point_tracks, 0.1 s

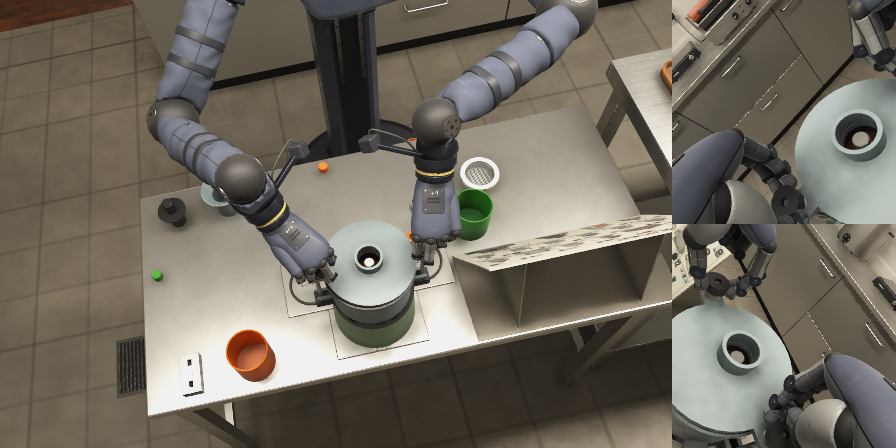R -31 71 1004, 11 47 88, 74 55 -38, 0, tips 19 65 114, 27 50 123, 8 62 126, -10 41 58, -21 41 53. L 147 32 1005, 10 47 88, 6 -88 46, 22, tips 20 -29 124, 23 -65 125, 6 -67 125, -10 -43 56, -22 -41 51. Base. Camera 1178, -9 -47 -88
0: (305.9, 232.9, 0.898)
1: (312.2, 261.7, 1.008)
2: (320.9, 268.5, 1.000)
3: (0.019, 0.065, 0.114)
4: (0.027, 0.050, 0.123)
5: (0.008, 0.062, 0.126)
6: (-0.010, 0.041, 0.058)
7: (-0.021, 0.041, 0.053)
10: (424.1, 207.2, 0.900)
11: (421.6, 231.1, 1.015)
12: (421.7, 253.2, 0.996)
13: (0.020, -0.029, 0.124)
14: (0.023, -0.065, 0.125)
15: (0.006, -0.067, 0.125)
16: (-0.010, -0.043, 0.056)
17: (-0.022, -0.041, 0.051)
base: (0.000, 0.000, 0.000)

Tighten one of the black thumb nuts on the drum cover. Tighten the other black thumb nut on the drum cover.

0: (299.8, 232.7, 0.901)
1: (306.4, 260.9, 1.010)
2: (314.1, 268.7, 1.002)
3: (0.018, 0.071, 0.110)
4: (0.021, 0.040, 0.118)
5: (0.005, 0.042, 0.116)
6: (-0.010, 0.041, 0.056)
7: (-0.021, 0.041, 0.051)
10: (421.8, 205.4, 0.899)
11: (420.5, 233.9, 1.010)
12: (419.1, 247.5, 0.998)
13: (0.015, -0.063, 0.109)
14: (0.022, -0.048, 0.119)
15: (0.005, -0.048, 0.117)
